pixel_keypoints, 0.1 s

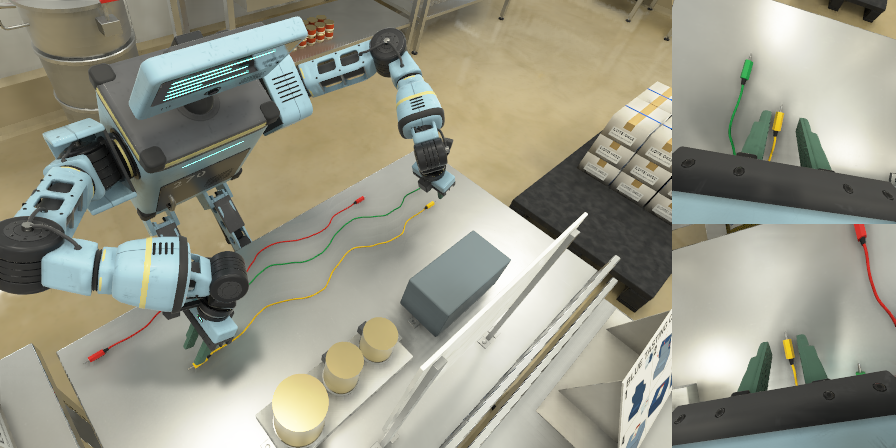R -287 258 866, -43 78 45, -66 -62 44, 32. L 288 -97 1231, 27 35 89, 67 60 -44, 32. Base. Camera 1767, 9 -65 -76

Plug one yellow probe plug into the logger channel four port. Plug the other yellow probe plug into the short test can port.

R378629510 L594424507
